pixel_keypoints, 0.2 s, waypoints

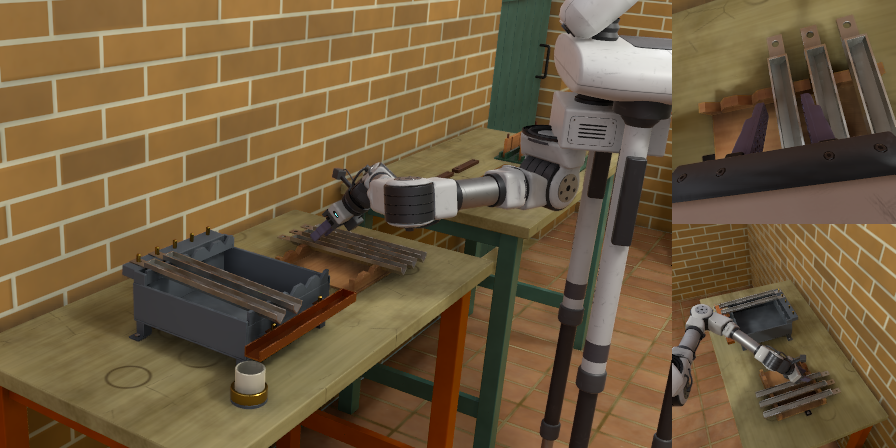R -35 22 2102, -61 55 57, 53 -25 81, 40. Base. Camera 792, 6 -94 -33

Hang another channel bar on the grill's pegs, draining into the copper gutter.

R512491507475536507488526507 B500499500
